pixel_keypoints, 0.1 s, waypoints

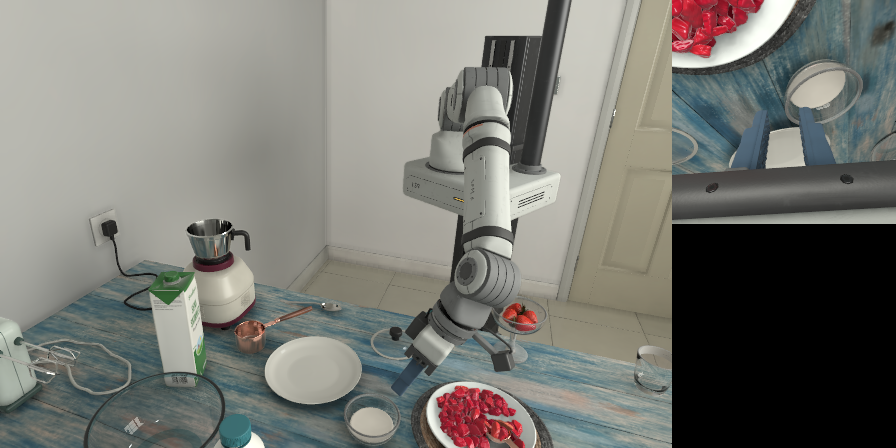R 110 253 707, -45 79 41, -51 14 -85, 26. Camera 586, 1 -92 -39

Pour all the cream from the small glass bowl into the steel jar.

R607657500571725500560744500
